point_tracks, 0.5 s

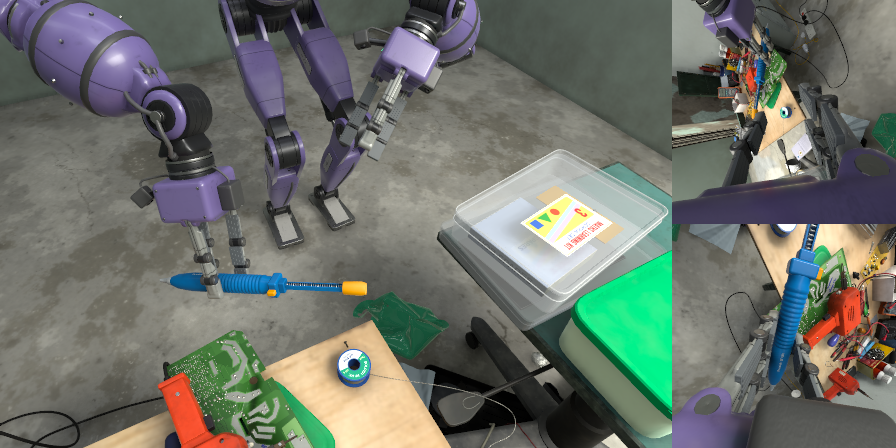R -175 84 634, 13 93 34, -23 37 -90, 27. L 49 -138 680, -45 89 5, -7 -10 99, 54. Camera 677, 0 -69 -73
0: (200.1, 203.3, 0.593)
1: (226.3, 271.1, 0.655)
2: (211.3, 286.1, 0.613)
10: (399.1, 70.1, 0.673)
11: (362.2, 140.0, 0.716)
12: (369.0, 135.1, 0.643)

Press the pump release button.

0: (205.6, 280.3, 0.532)
1: (228.8, 331.1, 0.615)
2: (218.9, 341.0, 0.603)
10: (405.4, 66.5, 0.674)
11: (368.2, 136.5, 0.717)
12: (375.5, 131.3, 0.643)
